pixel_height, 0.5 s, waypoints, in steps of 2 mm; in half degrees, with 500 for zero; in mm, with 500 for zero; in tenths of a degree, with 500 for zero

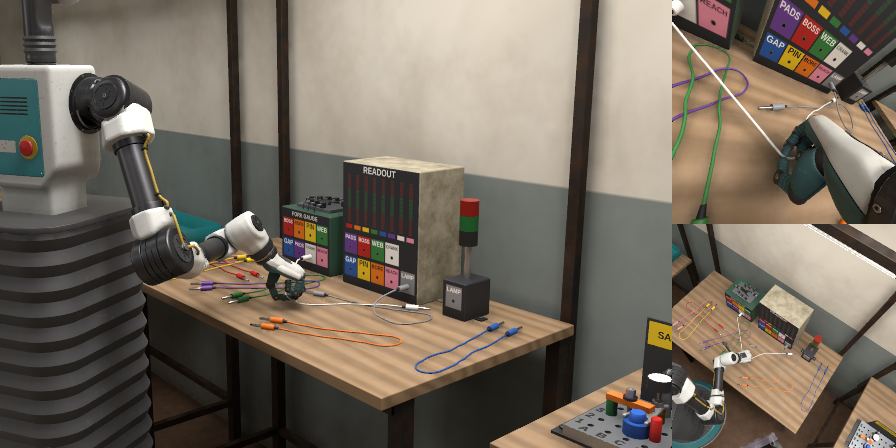R -117 579 1787, -2 100 7, 97 0 26, 0, tips 18 37 105, 20 49 107, 6 45 62, -10 43 56, -22 42 51. Base. Camera 1435, 0 21 98, 100 0 0

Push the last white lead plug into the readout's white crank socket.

R291303426500500500500t501512494i502489493m500499501r500500500l500500500 B500500500
